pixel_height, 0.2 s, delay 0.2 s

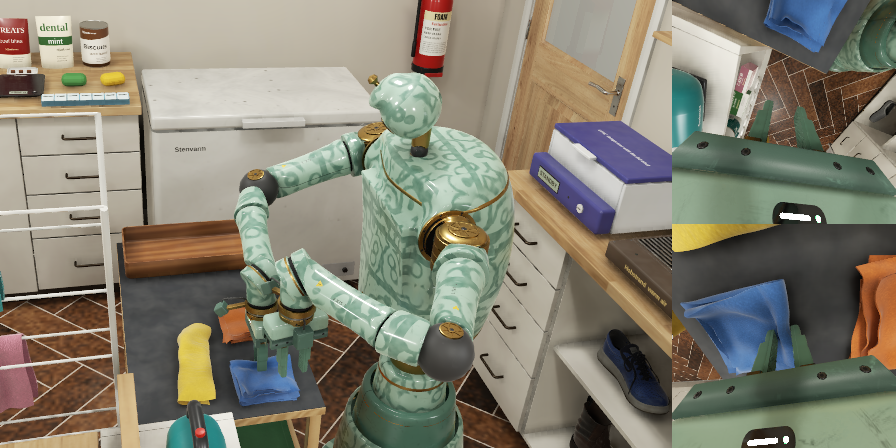R -71 1117 1310, 3 99 -10, -29 11 95, 20. L 0 962 1120, 0 100 0, 90 0 44, 31. Base. Camera 1132, 4 50 87, 100 -8 0

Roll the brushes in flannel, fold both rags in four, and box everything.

R260362013500500500499 L292366169 B500500500
